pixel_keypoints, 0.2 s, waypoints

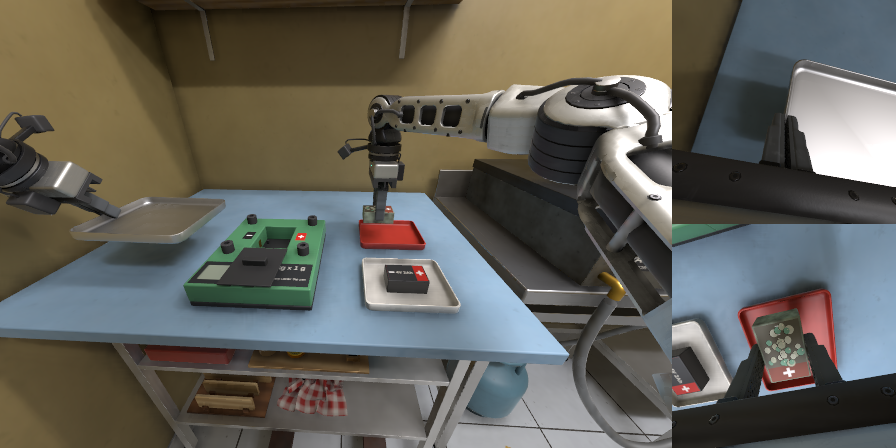R 101 -33 535, 0 89 46, 5 -46 89, 44. L -435 -24 428, 4 39 92, 100 2 -5, 2. Base. Camera 292, 0 -89 -46

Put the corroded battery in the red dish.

R557413533552494540549480521 L191423497277479498269479498 B500500500
